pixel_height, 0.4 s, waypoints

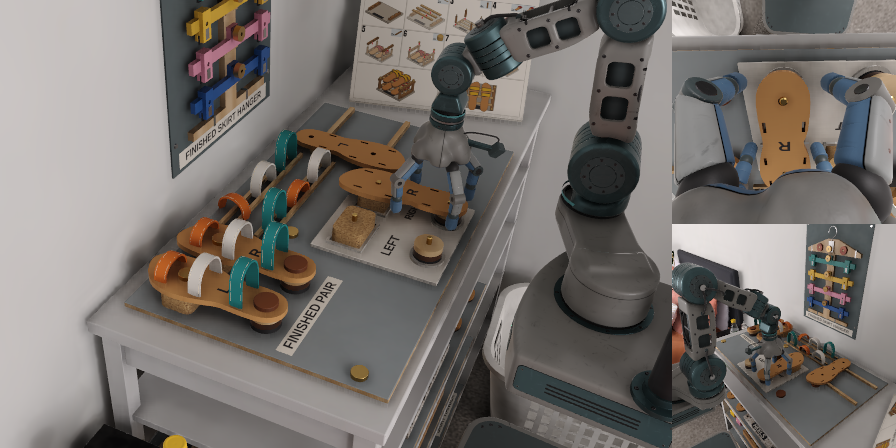R 231 820 1219, -1 100 0, -94 -1 -35, 128, tips 0 -73 157, 73 0 157, 0 73 157, -74 0 157. Base. Camera 876, 4 59 81, 100 -6 0

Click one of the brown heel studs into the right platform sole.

R433192069500500500499t500500500i499500500m500500500r500500500 B500500500
